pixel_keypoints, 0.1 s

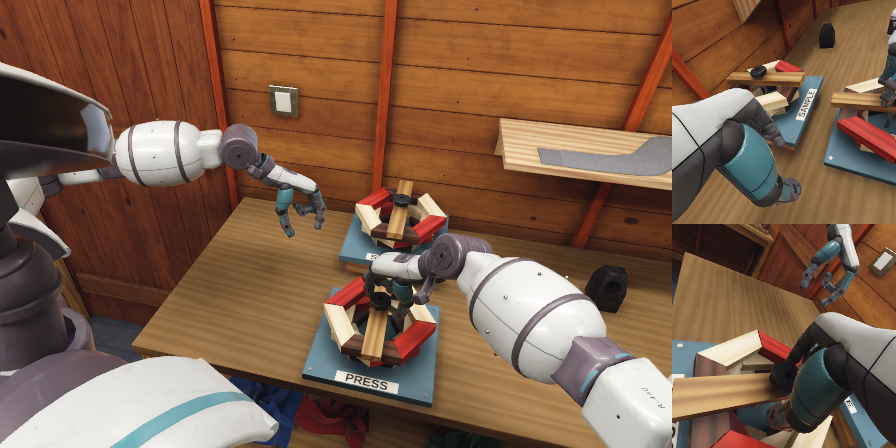R 106 172 957, -9 75 65, -67 -53 52, 38, tips 21 19 153, 22 99 155, 8 55 84. L -80 6 1093, 11 92 39, -90 26 -36, 32, tips 21 -22 153, 22 -94 155, 8 -54 93. Base. Camera 839, 1 -80 -60

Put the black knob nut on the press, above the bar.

R557561498559632497536602503t500492500i499510500m500500507 L460434500459505501476498499t500500500i500501500m500500500 B500500500
